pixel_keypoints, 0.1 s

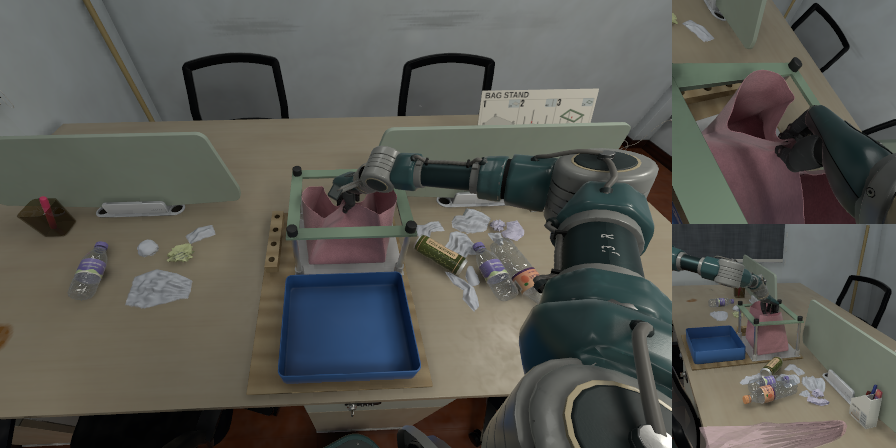R 24 -42 769, 0 65 76, -54 -64 55, 0, tips 17 43 122, 22 54 127, 4 47 125, -13 47 122, -27 49 110. Base. Head -24 49. Camera 1470, 0 -65 -76

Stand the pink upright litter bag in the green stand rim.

R509423499t503529484i496473487m501492495r500502501l499502501 B500500500
